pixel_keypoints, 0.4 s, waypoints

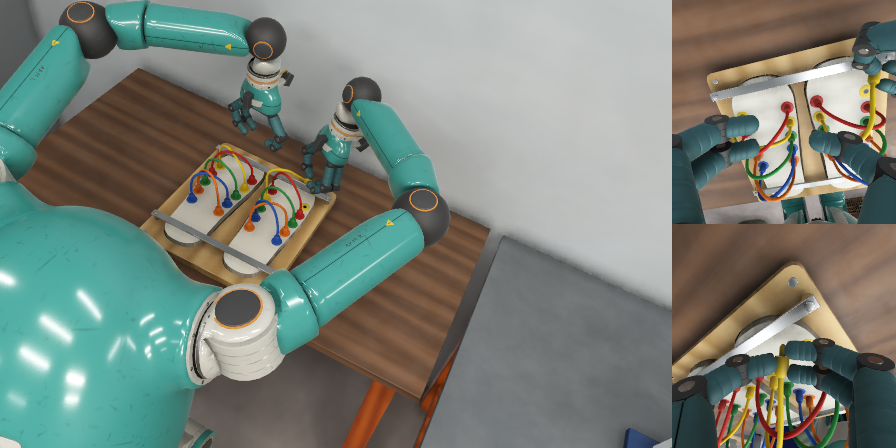R -53 -85 1249, -43 65 62, 45 76 -47, 7, tips 0 -15 130, 12 9 130, -12 10 131. L -158 -173 1204, -16 63 76, 73 59 -33, 41, tips 0 29 130, 12 -28 131, -12 -28 131. Base. Camera 1752, 15 -63 -76

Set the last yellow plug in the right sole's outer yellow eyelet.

R507370496476420502487446492t500489500i500516500m500514500 L427306496436392491416365498t500501500i500499500m500500500 B500500500
